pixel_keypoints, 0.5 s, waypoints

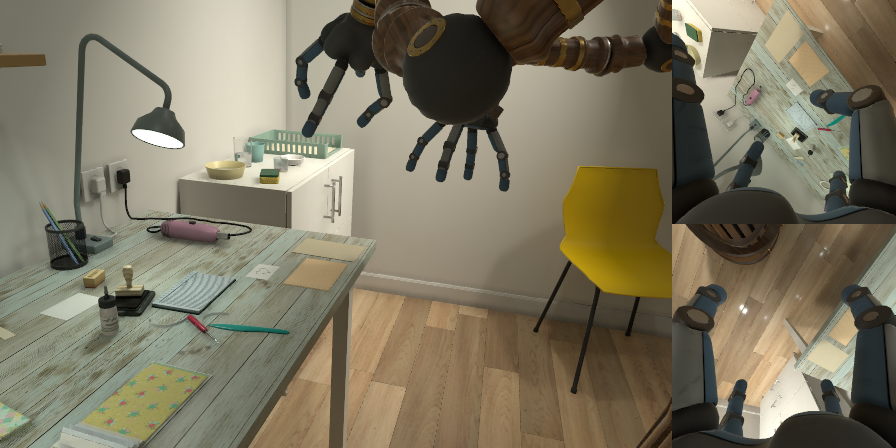R 273 -114 1232, -17 97 19, -86 -24 44, 195, tips 0 -110 179, 109 0 179, 0 109 179, -109 0 179. L -3 -232 1052, -30 69 66, 89 46 -7, 103, tips 0 62 179, 144 0 159, 0 -61 179, -140 0 163. Camera 1275, 3 -95 -32

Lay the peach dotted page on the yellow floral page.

R624427533658518534570485531i500500500r500500500 L515342540525436537468393537t500500500i503500497m500500500r494500494
